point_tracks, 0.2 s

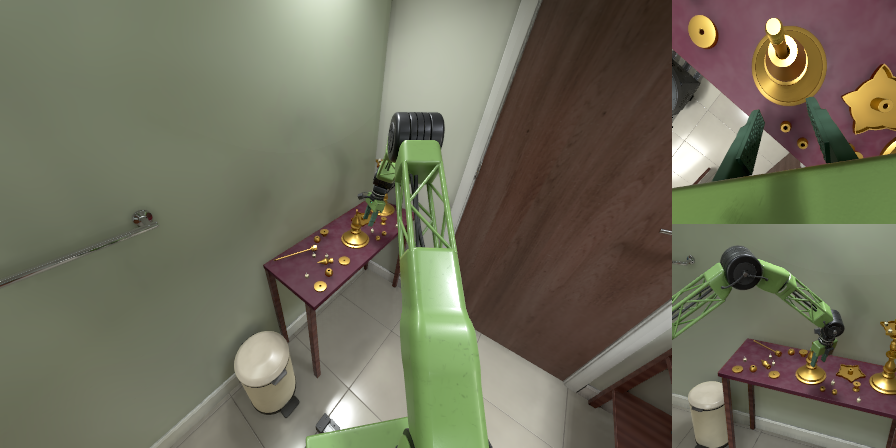R 162 -11 1202, -25 83 50, -28 -55 78, 55. Base. Head -9 35. Camera 1504, 0 -81 -58
0: (374.7, 200.2, 1.142)
1: (369.7, 225.0, 1.172)
2: (364.0, 216.9, 1.231)
base: (0.000, 0.000, 0.000)
head: (-0.150, 0.619)

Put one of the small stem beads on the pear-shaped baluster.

0: (377.7, 207.0, 1.157)
1: (376.0, 231.3, 1.193)
2: (370.0, 223.0, 1.253)
head: (-0.148, 0.620)
